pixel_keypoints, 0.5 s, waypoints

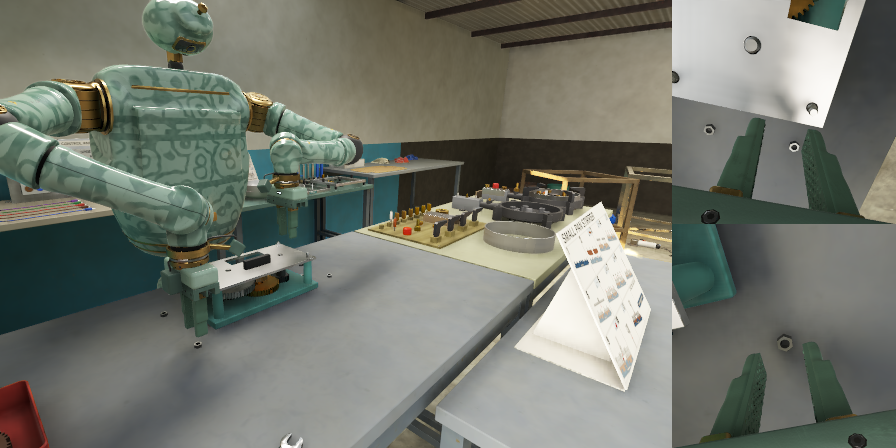R -253 182 669, -1 97 26, 72 19 -67, 30. L -127 21 971, -1 97 25, -72 -18 67, 30. Base. Camera 399, 1 -96 -26

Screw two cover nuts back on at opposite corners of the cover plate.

R354556500354641500366656500 L463477590458534586469540589 B500500500
